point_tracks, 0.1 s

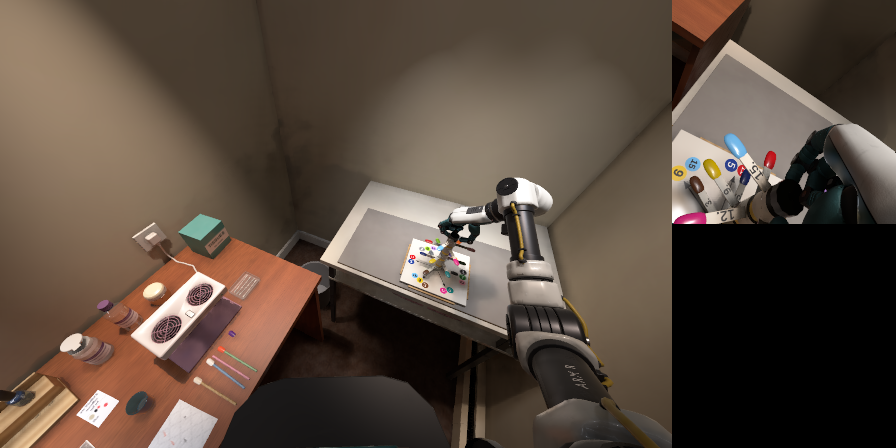R 377 47 718, 1 70 71, -83 -39 40, 15, tips 17 26 107, 18 69 108, 7 44 74, -10 41 65, -21 39 60. Base. Camera 1516, 0 -70 -72
0: (467.9, 209.9, 0.633)
1: (458.3, 240.1, 0.711)
2: (446.8, 235.4, 0.725)
3: (0.017, 0.026, 0.107)
4: (0.018, 0.069, 0.108)
5: (0.007, 0.044, 0.074)
6: (-0.010, 0.041, 0.065)
7: (-0.021, 0.039, 0.060)
base: (0.000, 0.000, 0.000)

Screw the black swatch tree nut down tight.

0: (467.4, 209.3, 0.633)
1: (457.6, 238.0, 0.716)
2: (446.0, 236.4, 0.721)
3: (0.016, 0.025, 0.107)
4: (0.018, 0.068, 0.108)
5: (0.007, 0.044, 0.073)
7: (-0.022, 0.039, 0.059)
